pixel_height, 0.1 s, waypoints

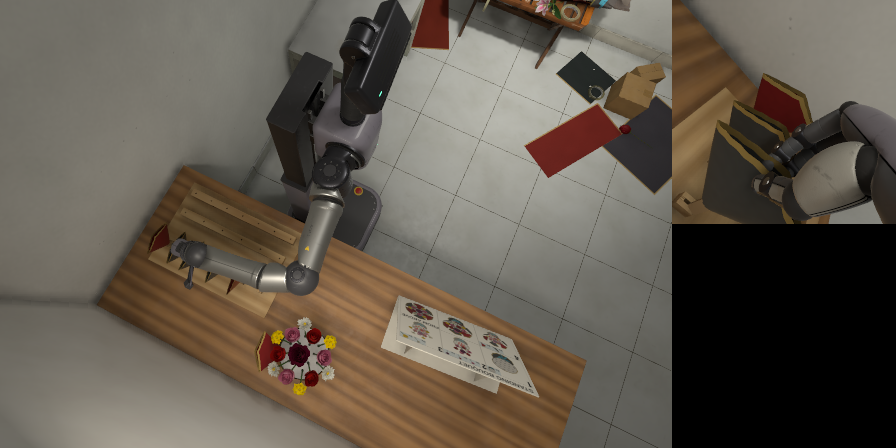R -456 1223 187, -1 100 -3, -90 1 44, 3, tips 15 29 104, 17 47 105, 3 43 105, -11 40 101. Base. Camera 1427, 1 97 23, 100 -1 0

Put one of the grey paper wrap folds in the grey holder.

R187254207500500500497t504540473i498475486m501487492r501497498 B499500500
